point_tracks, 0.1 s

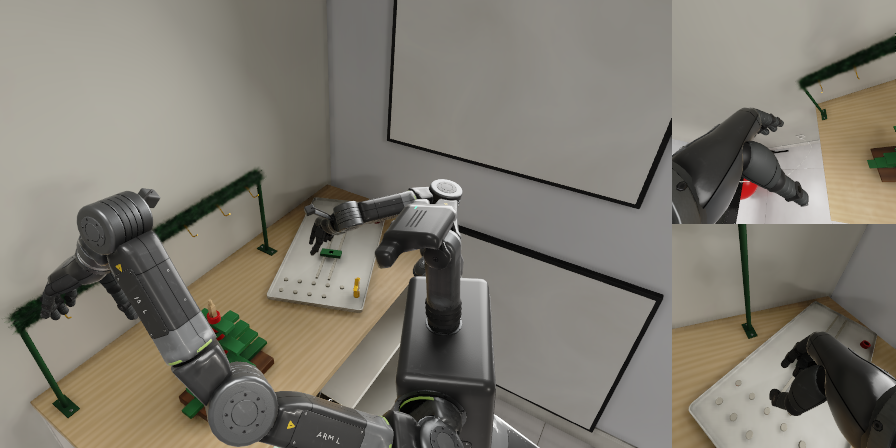R -72 68 1455, -41 77 48, -12 -57 81, 22, tips 15 21 124, 15 73 125, 6 44 74, -10 41 66, -22 39 59. L -386 137 772, 2 82 58, 98 11 -19, 96, tips 15 12 123, 21 -106 124, 4 -106 125, -13 -107 122, -28 -104 102. Base. Camera 1031, -2 -81 -58
0: (327.1, 214.4, 1.397)
1: (312.0, 249.2, 1.438)
2: (310.9, 240.9, 1.472)
3: (0.015, 0.021, 0.124)
4: (0.015, 0.073, 0.125)
5: (0.006, 0.044, 0.074)
6: (-0.010, 0.041, 0.066)
7: (-0.022, 0.039, 0.059)
10: (72.7, 249.2, 0.702)
11: (129.6, 312.1, 0.761)
12: (66.6, 302.2, 0.782)
13: (0.015, 0.012, 0.123)
14: (0.021, -0.106, 0.124)
15: (0.004, -0.106, 0.125)
16: (-0.013, -0.107, 0.122)
17: (-0.028, -0.104, 0.102)
base: (0.000, 0.000, 0.000)

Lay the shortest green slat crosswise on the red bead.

0: (336.8, 214.3, 1.446)
1: (320.7, 246.0, 1.495)
2: (321.9, 238.0, 1.529)
4: (0.015, 0.072, 0.125)
5: (0.006, 0.043, 0.074)
7: (-0.021, 0.039, 0.059)
10: (72.6, 249.2, 0.702)
11: (129.5, 312.1, 0.761)
12: (66.5, 302.2, 0.782)
